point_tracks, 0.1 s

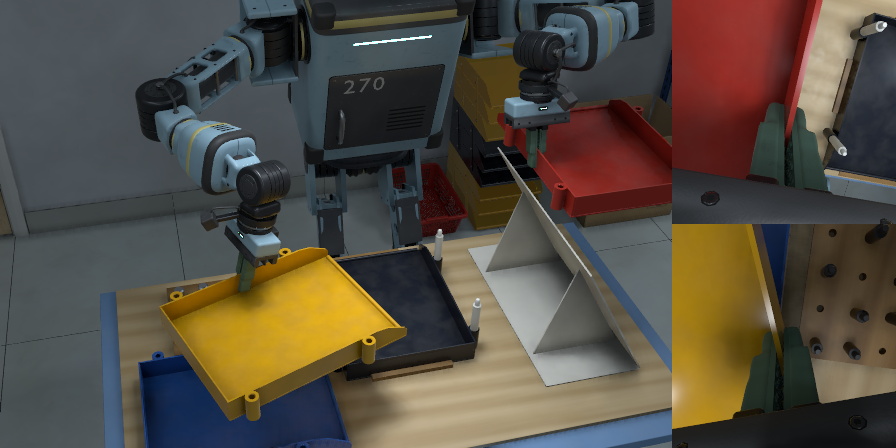R -169 107 1586, -22 85 48, -55 -51 66, 3. L 377 -121 1651, 6 92 38, -97 14 -19, 3. Base. Camera 1240, 0 -80 -60
0: (253.4, 225.6, 1.528)
1: (244.9, 285.2, 1.578)
2: (238.9, 278.2, 1.593)
10: (536.5, 97.2, 1.605)
11: (528.9, 159.9, 1.649)
12: (540.1, 158.4, 1.654)
base: (0.000, 0.000, 0.000)

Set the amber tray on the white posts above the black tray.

0: (262.6, 220.3, 1.540)
1: (256.0, 280.5, 1.588)
2: (249.3, 275.2, 1.600)
10: (535.9, 96.5, 1.605)
11: (529.7, 159.2, 1.649)
12: (539.7, 157.8, 1.653)
